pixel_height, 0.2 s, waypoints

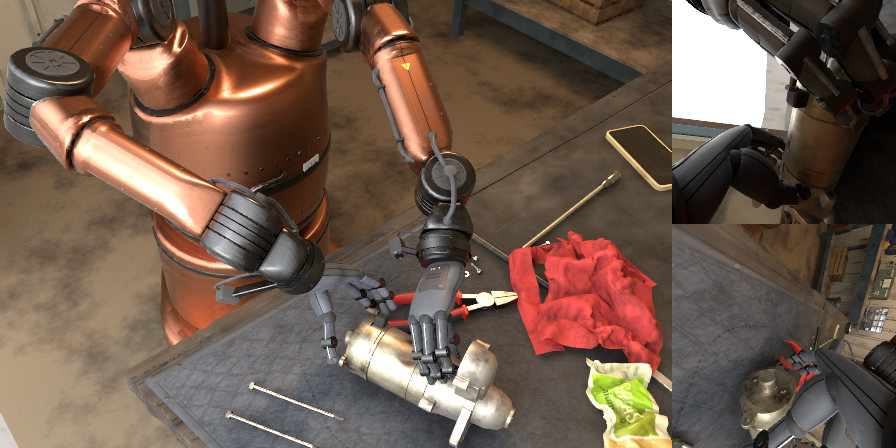R 31 697 537, 45 75 -49, 51 24 83, 81, tips 13 -20 98, 17 97 100, 3 97 102, -10 97 98. L 130 686 486, 29 79 -54, 50 36 79, 46, tips 12 -10 104, 17 -70 105, 3 -68 105, -10 -69 102. Camera 750, 0 69 72, 100 0 0

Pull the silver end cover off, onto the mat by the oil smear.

R365342042500500500500t500506502i500495501m500497500r500500500 L442368055501500500499t500500500i501503500m500500500r500500500
